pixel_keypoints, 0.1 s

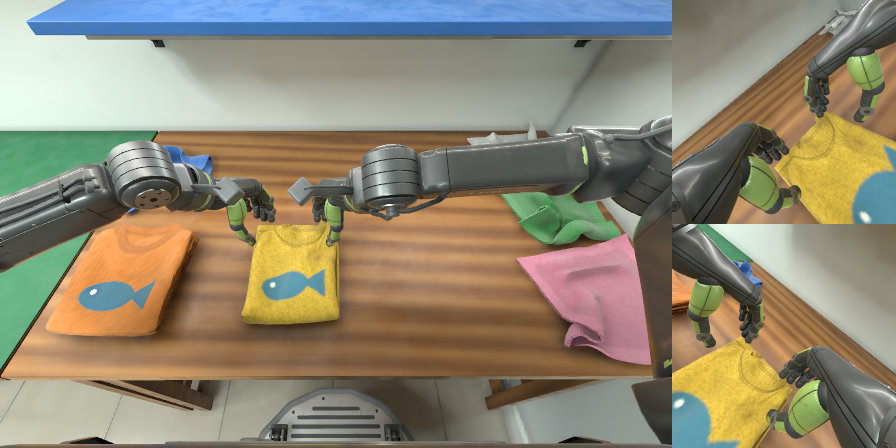R -20 7 535, -18 69 70, -33 -72 61, 45, tips 15 17 124, 21 77 125, 4 77 125, -13 78 122, -28 80 109. L -144 6 539, 17 69 70, -36 71 -61, 45, tips 15 -17 124, 21 -77 126, 4 -77 126, -12 -78 122, -27 -79 109. Base. Head 0 52. Camera 487, 0 -62 -78

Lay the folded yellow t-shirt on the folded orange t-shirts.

R500427507495525503482484509t500500500i500500500m500500500r500500500 L402429509420524511436490505t500500500i500500500m500500500r500500500l500500500 B500500500 E501500
